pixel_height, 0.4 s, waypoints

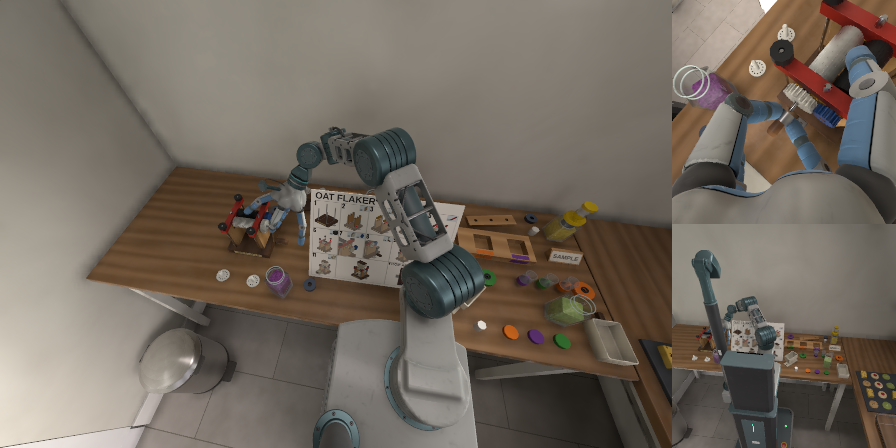R -197 643 441, -49 77 -40, 15 52 84, 12, tips 0 -16 156, 98 0 155, 0 15 156, -98 0 155. Base. Head 10 55. Camera 767, 0 82 57, 100 0 0

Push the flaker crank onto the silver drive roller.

R272225123500500500488t500523486i500500500m500465473r499500500 B500500500
